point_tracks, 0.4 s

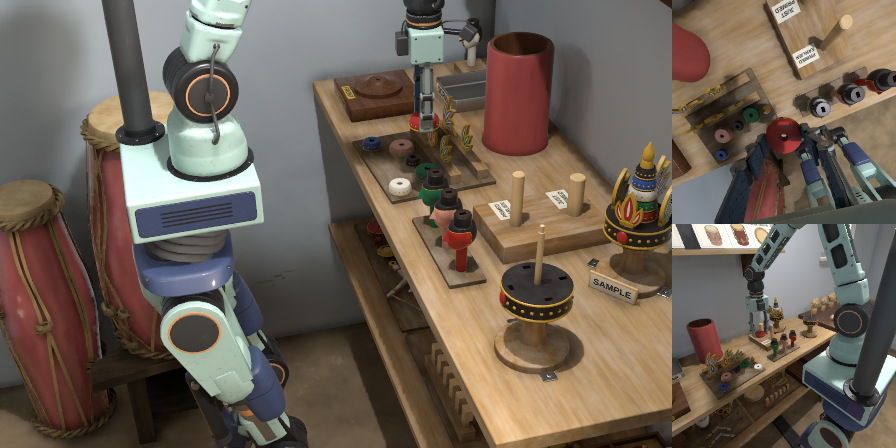R 166 -209 1826, 5 83 56, 7 55 -83, 57. Base. Camera 1045, -4 -83 -55
0: (422.8, 54.1, 1.759)
1: (419.7, 103.6, 1.858)
2: (425.7, 122.2, 1.794)
base: (0.000, 0.000, 0.000)

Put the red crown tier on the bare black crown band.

0: (451.0, 59.7, 1.673)
1: (448.8, 113.0, 1.767)
2: (451.5, 130.0, 1.711)
